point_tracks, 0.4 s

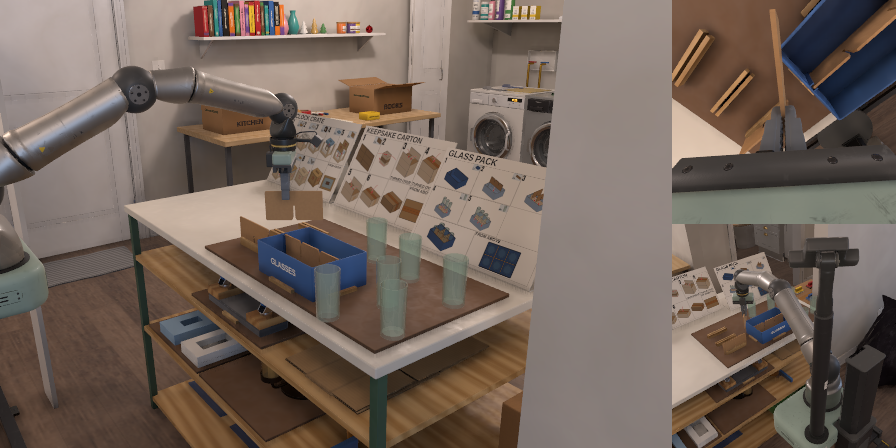R -131 -77 1586, 1 94 34, -4 34 -94, 3. Base. Camera 614, -1 -95 -32
0: (283.0, 148.4, 1.545)
1: (285.5, 192.3, 1.597)
2: (284.4, 194.9, 1.575)
base: (0.000, 0.000, 0.000)

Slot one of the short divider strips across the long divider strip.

0: (287.1, 148.3, 1.486)
1: (288.1, 194.3, 1.534)
2: (289.5, 196.5, 1.516)
